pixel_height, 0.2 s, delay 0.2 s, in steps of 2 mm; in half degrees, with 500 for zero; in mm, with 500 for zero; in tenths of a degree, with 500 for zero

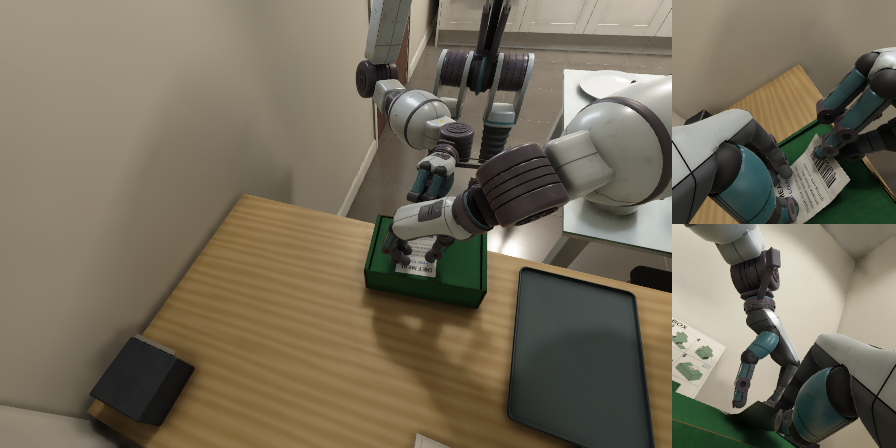R 100 541 411, -45 45 -77, -32 -89 -34, 0, tips 22 48 153, 26 64 155, 9 55 84. L 88 547 333, 2 100 0, 96 -2 -26, 24, tips 21 -36 153, 30 -80 155, 5 -81 154. Base. Camera 1500, -10 79 60, 99 13 0

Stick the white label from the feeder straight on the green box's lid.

R418218479500500500500t501504499i501496499m500500500 L415255468500500500501t500501500i500500500 B500500500
